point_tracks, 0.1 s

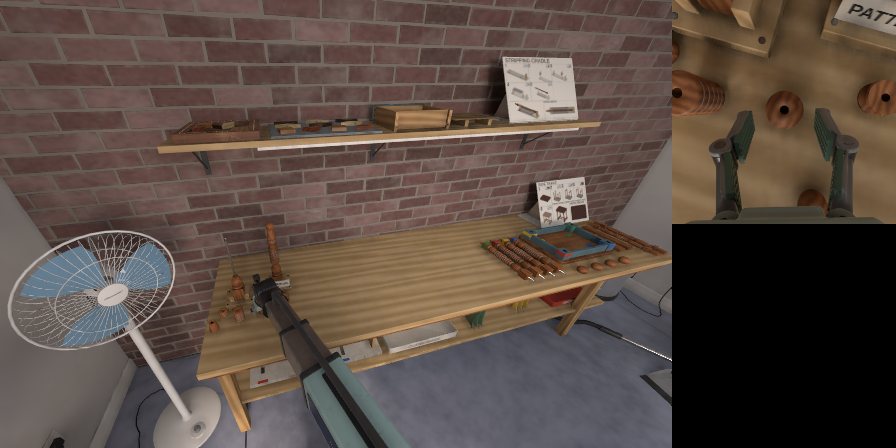R -304 348 1048, -27 53 80, 84 -28 47, 61. Base. Camera 872, 0 -86 -51
0: (263.1, 298.4, 0.952)
1: (252.2, 311.2, 1.029)
2: (271.1, 302.7, 1.067)
base: (0.000, 0.000, 0.000)

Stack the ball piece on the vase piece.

0: (263.1, 300.2, 0.968)
1: (252.5, 312.7, 1.045)
2: (271.1, 304.3, 1.083)
